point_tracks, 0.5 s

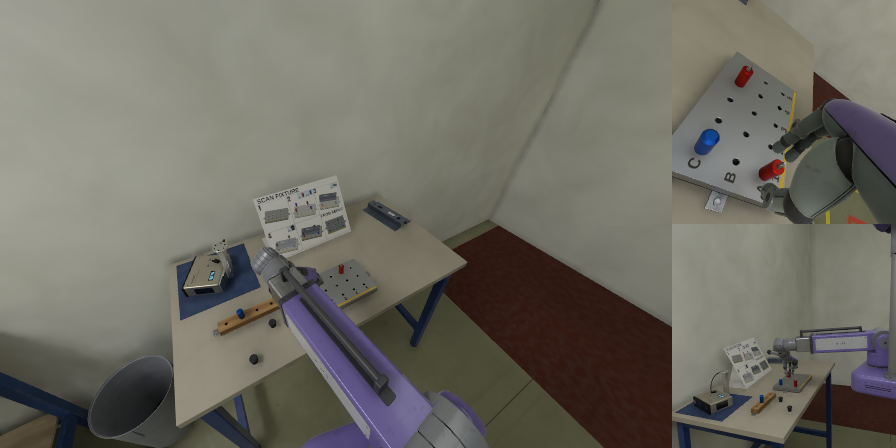R -98 230 858, 1 77 64, 95 -21 23, 33, tips 15 24 122, 24 72 123, 6 71 123, -8 31 75, -18 32 67. Base. Head -16 39. Camera 840, 0 -77 -63
0: (304.3, 265.3, 0.782)
1: (300.1, 289.5, 0.852)
2: (314.6, 285.5, 0.864)
3: (0.015, 0.024, 0.122)
4: (0.024, 0.072, 0.123)
5: (0.006, 0.071, 0.123)
6: (-0.008, 0.031, 0.075)
7: (-0.018, 0.032, 0.067)
base: (0.000, 0.000, 0.000)
head: (-0.285, 0.686)

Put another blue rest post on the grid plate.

0: (292.1, 263.2, 0.789)
1: (289.7, 289.3, 0.854)
2: (302.3, 281.4, 0.879)
6: (-0.008, 0.031, 0.077)
7: (-0.018, 0.032, 0.071)
